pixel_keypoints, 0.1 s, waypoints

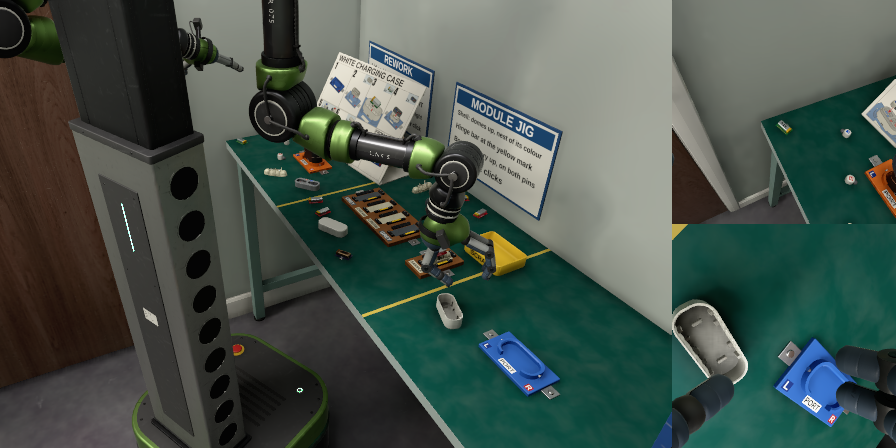R 253 102 1016, 46 80 38, 86 -30 -41, 57, tips 0 -37 138, 12 37 140, -12 37 140. L -334 -420 1411, 2 3 100, 100 2 -2, 126, tips 0 75 145, 12 -74 147, -12 -74 147. Base. Camera 1551, 1 -83 -55

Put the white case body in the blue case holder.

R605519502602597509637583526t500502494i500497494m500497494 L363242500402266500349265500 B499501500
